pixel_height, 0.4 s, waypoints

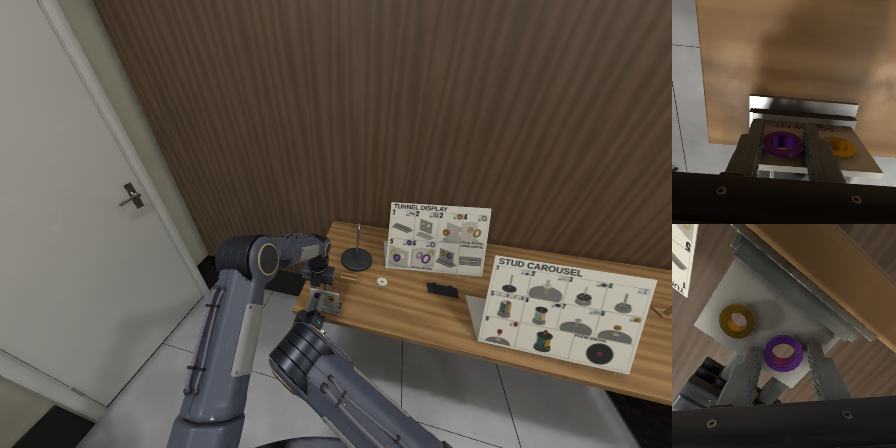R -69 711 507, 25 0 97, -71 68 18, 42. L -61 707 538, -1 100 -3, 97 0 -24, 34. Base. Camera 774, 0 59 81, 100 0 0

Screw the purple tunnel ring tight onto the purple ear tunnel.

R316298063477499407500 L319290067500500500466 B500500500
